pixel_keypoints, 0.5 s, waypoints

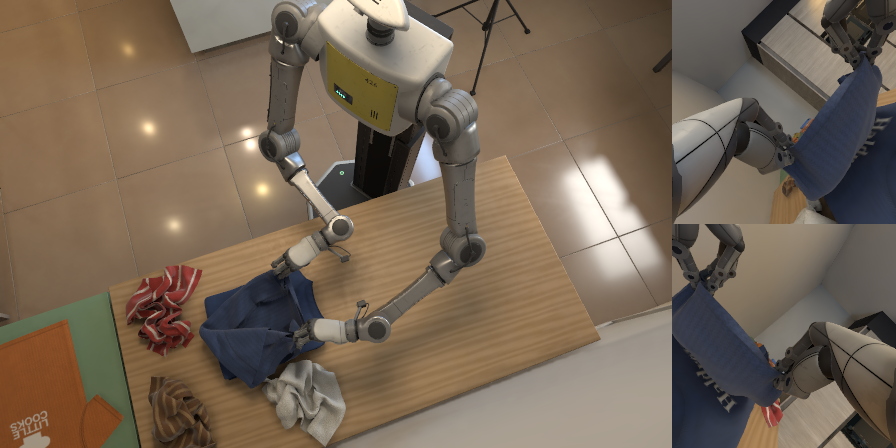R -171 149 1499, -68 45 58, -51 28 -81, 0, tips 17 40 135, 27 52 135, 6 53 136, -11 51 131. L -104 330 1438, -68 44 58, 73 33 60, 0, tips 17 -40 135, 27 -54 136, 6 -56 136, -11 -51 131. Base. Camera 2459, 0 -33 -94

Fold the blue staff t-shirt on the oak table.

R473551531452573533448576533t502523491i495487495m500494497r500500500 L495648532472668533467666534t502478491i495514494m499509496 B500500500
